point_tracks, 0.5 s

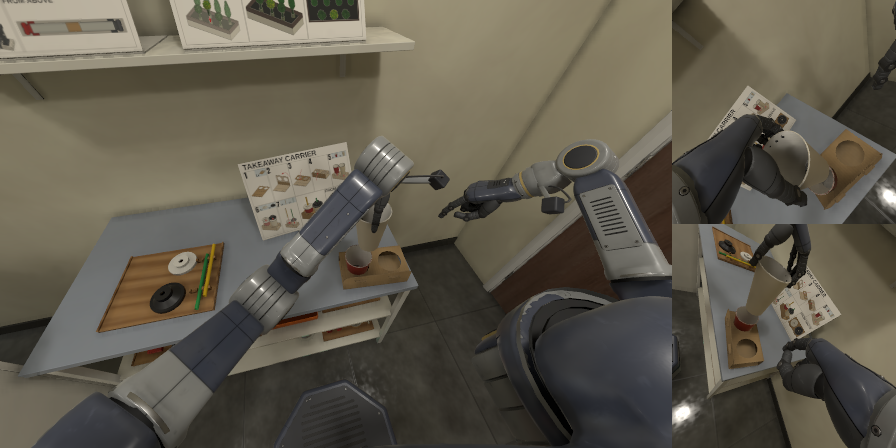R 345 -8 587, 0 66 75, -85 -40 36, 0, tips 33 78 95, 29 110 122, 6 40 64, -10 37 59, -22 37 55. L 96 -32 567, 0 67 75, -9 74 -66, 86, tips 15 7 124, 21 -93 125, 4 -93 125, -12 -89 122, -27 -88 110. Base. Camera 719, 0 -66 -75
0: (489.9, 183.7, 0.497)
1: (470.4, 221.6, 0.584)
2: (462.4, 218.6, 0.591)
3: (0.033, 0.078, 0.095)
4: (0.029, 0.110, 0.122)
5: (0.006, 0.040, 0.064)
6: (-0.010, 0.037, 0.059)
7: (-0.022, 0.037, 0.055)
10: (380.4, 170.5, 0.478)
11: (373.4, 226.0, 0.532)
12: (372.7, 196.5, 0.602)
13: (0.015, 0.007, 0.124)
14: (0.021, -0.093, 0.125)
15: (0.004, -0.093, 0.125)
16: (-0.012, -0.089, 0.122)
17: (-0.027, -0.088, 0.110)
base: (0.000, 0.000, 0.000)

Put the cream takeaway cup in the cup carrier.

0: (490.1, 183.8, 0.497)
1: (470.5, 221.6, 0.584)
2: (462.5, 218.6, 0.591)
4: (0.029, 0.109, 0.121)
6: (-0.010, 0.038, 0.059)
10: (413.9, 183.8, 0.522)
11: (404.0, 231.5, 0.582)
12: (400.9, 206.9, 0.642)
13: (0.014, 0.003, 0.125)
14: (0.021, -0.089, 0.126)
15: (0.004, -0.090, 0.125)
16: (-0.012, -0.088, 0.122)
17: (-0.028, -0.089, 0.109)
